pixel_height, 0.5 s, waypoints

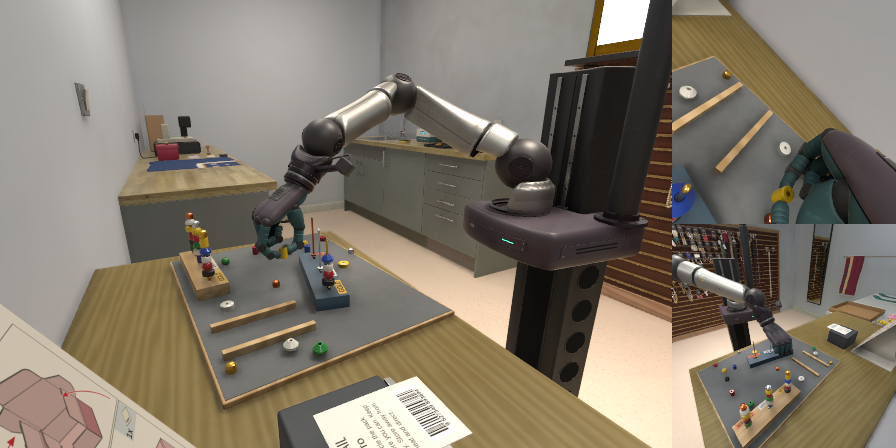R -107 254 614, -1 100 0, -78 0 -62, 4, tips 18 30 107, 19 55 109, 7 44 66, -10 40 59, -21 40 53. Base. Camera 334, -1 30 96, 100 2 0

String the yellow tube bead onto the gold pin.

R317236130500518499496t500501498i501494497m500501499r499502498l500500500 B500499500
